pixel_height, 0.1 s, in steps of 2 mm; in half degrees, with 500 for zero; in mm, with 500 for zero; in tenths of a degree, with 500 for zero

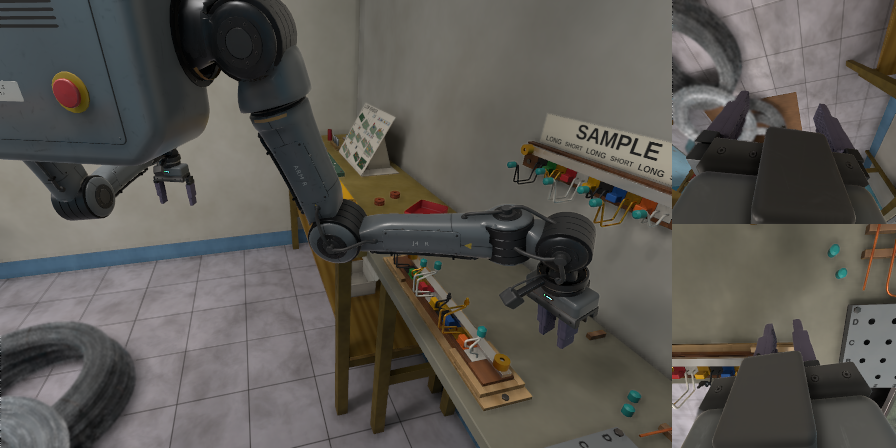R 394 462 472, 27 96 10, 38 -1 -92, 26. L -526 475 1087, 0 100 0, 99 0 -15, 94. Base. Camera 1387, 0 46 89, 100 0 0

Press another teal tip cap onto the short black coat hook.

R589354456501508498500 L177199456 B500500500
